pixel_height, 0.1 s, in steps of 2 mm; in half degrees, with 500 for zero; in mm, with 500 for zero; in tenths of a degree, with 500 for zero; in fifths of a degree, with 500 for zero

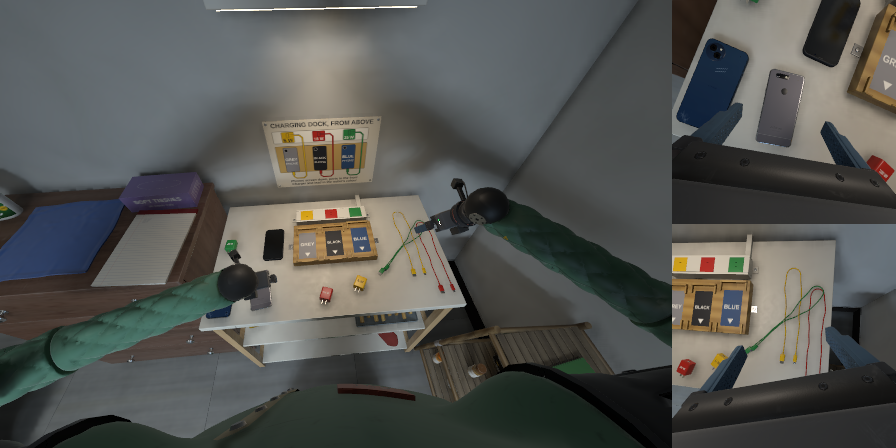R 308 585 486, -18 87 47, 93 -1 37, 110. L -259 730 354, -11 90 41, 97 0 26, 110. Base. Head -6 50. Camera 1611, 0 77 64, 100 0 0

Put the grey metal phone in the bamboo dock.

R433230503497501500500 L255283441 B500500500
